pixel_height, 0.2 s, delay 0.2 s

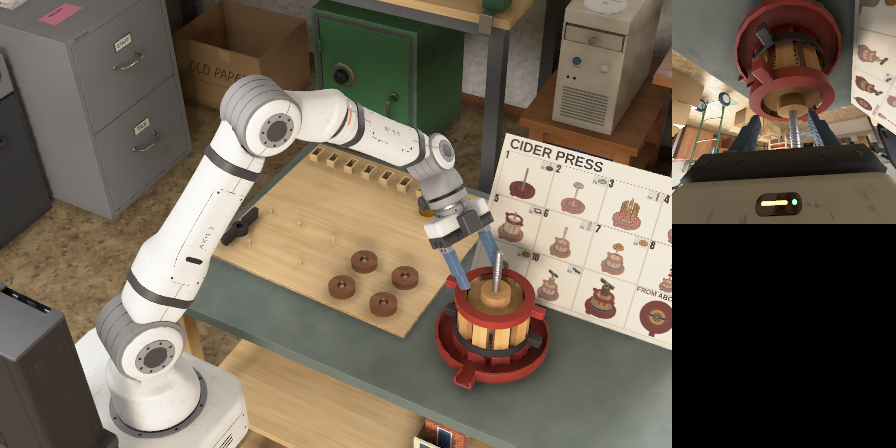R 198 1135 1178, 37 78 -51, 81 0 59, 68. Base. Camera 1303, -3 65 76, 100 5 0

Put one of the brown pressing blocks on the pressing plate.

R426265153506501505500 B500500500
